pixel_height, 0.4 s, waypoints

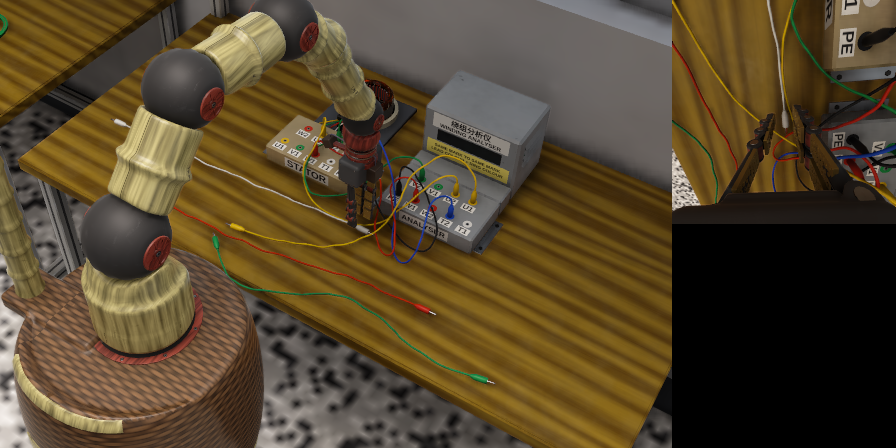R 57 1461 1394, -1 100 -1, 58 1 81, 28. Base. Camera 1511, 0 73 68, 100 -1 0

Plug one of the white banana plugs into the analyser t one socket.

R358213049500500500500 B500500500
